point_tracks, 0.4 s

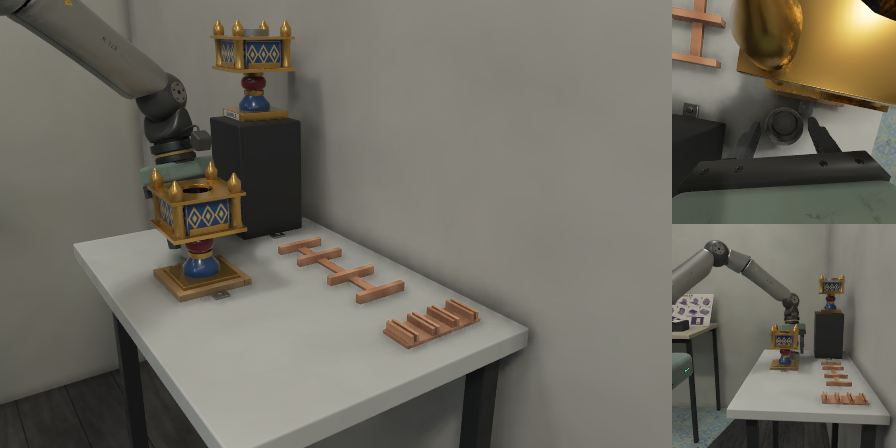R -230 18 940, 19 97 15, -64 24 -73, 67. Base. Camera 357, 1 -95 -32
0: (175.7, 161.0, 0.921)
1: (214.3, 227.5, 0.971)
2: (170.2, 241.2, 0.908)
base: (0.000, 0.000, 0.000)

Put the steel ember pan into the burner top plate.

0: (175.7, 160.9, 0.921)
1: (208.6, 229.2, 0.962)
2: (176.5, 239.1, 0.916)
